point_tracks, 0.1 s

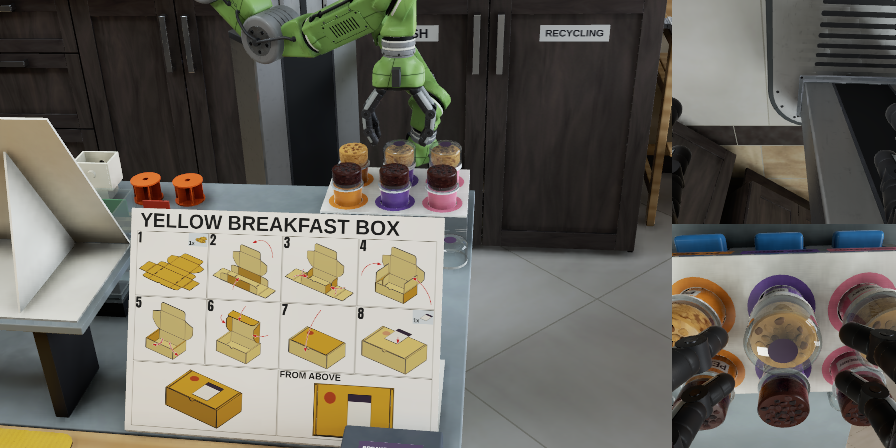R 116 -162 1622, 4 93 38, 99 3 -17, 71, tips 18 -43 146, 18 44 146, -18 44 146, -18 -44 147. L 189 -91 2168, -9 74 66, -82 32 -47, 126, tips 18 74 147, 18 -74 147, -18 -74 147, -18 74 147. Base. Camera 1604, -5 -87 -50
0: (397.8, 69.8, 1.577)
1: (373.9, 134.4, 1.630)
2: (423.4, 134.9, 1.615)
3: (0.018, -0.043, 0.146)
4: (0.018, 0.044, 0.146)
5: (-0.018, 0.044, 0.146)
6: (-0.018, -0.044, 0.147)
10: (419.6, 146.7, 2.088)
11: (388.3, 194.9, 2.134)
12: (435.1, 177.1, 2.202)
13: (0.018, 0.074, 0.147)
14: (0.018, -0.074, 0.147)
15: (-0.018, -0.074, 0.147)
16: (-0.018, 0.074, 0.147)
base: (0.000, 0.000, 0.000)

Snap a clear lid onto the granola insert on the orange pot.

0: (396.6, 67.3, 1.556)
1: (372.5, 133.3, 1.607)
2: (423.1, 132.9, 1.595)
10: (419.6, 146.8, 2.089)
11: (388.3, 195.0, 2.134)
12: (435.1, 177.2, 2.202)
